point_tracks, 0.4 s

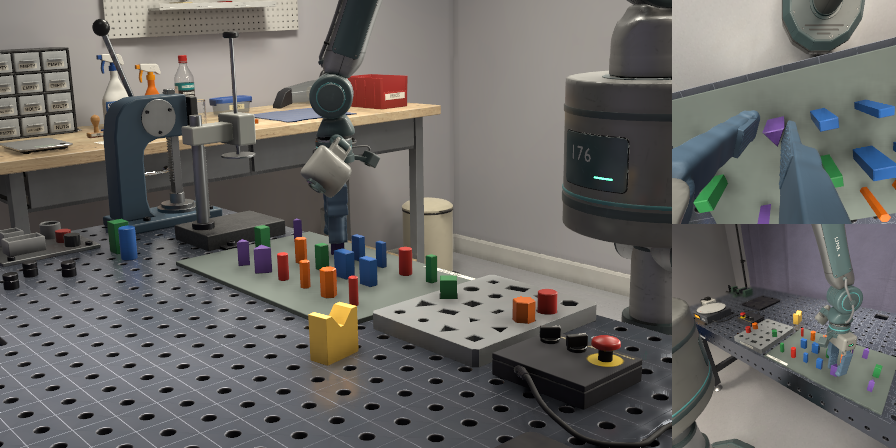R 3 21 1531, 4 97 23, 15 23 -96, 31. Base. Camera 425, -4 -97 -24
0: (333.8, 168.2, 1.503)
1: (334.4, 231.3, 1.555)
2: (338.8, 238.2, 1.506)
base: (0.000, 0.000, 0.000)

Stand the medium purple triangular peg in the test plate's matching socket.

0: (333.5, 168.6, 1.506)
1: (333.9, 231.6, 1.559)
2: (338.3, 238.5, 1.509)
